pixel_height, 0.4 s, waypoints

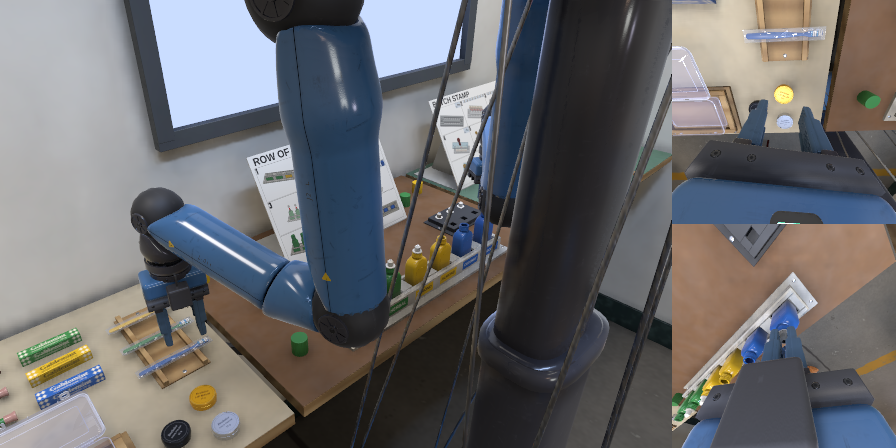R 356 573 1091, 0 100 0, 99 0 13, 11. L -267 561 642, 0 100 0, 88 0 47, 45. Base. Camera 710, -1 49 87, 100 2 0

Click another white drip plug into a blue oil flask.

R485207130500500500515 L183329149 B500500500
